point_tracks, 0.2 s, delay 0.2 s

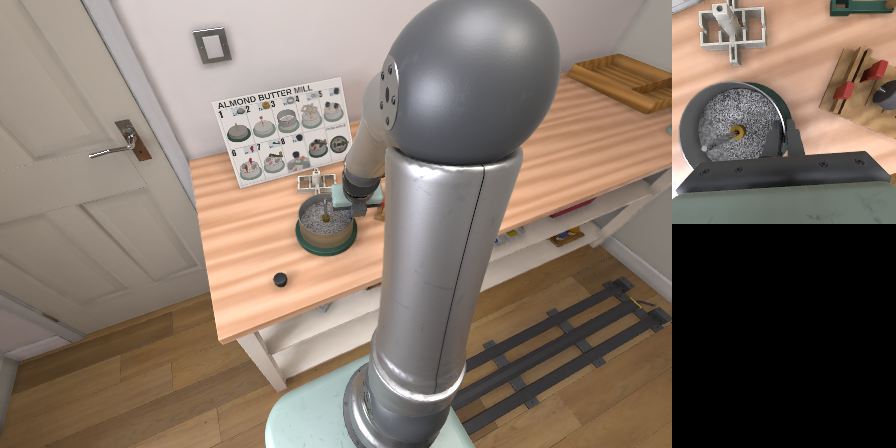R 43 -30 754, -4 35 94, 99 -10 8, 8. Camera 628, 0 -64 -77
0: (356.8, 190.1, 0.641)
1: (346.3, 211.7, 0.753)
2: (356.9, 210.7, 0.755)

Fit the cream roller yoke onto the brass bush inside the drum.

0: (356.9, 189.2, 0.637)
1: (343.6, 211.3, 0.748)
2: (359.7, 209.8, 0.751)
